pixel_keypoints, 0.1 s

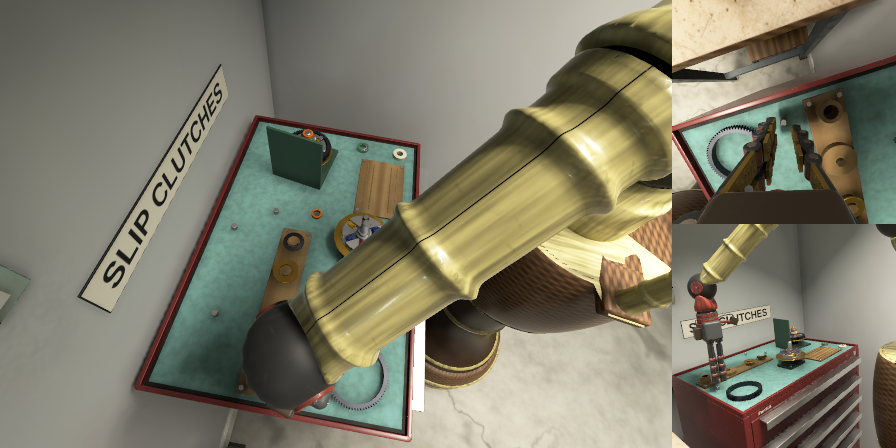R -57 250 499, -7 51 85, -91 -39 15, 22. Camera 609, 8 -51 -85

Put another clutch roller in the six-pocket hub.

R462721507
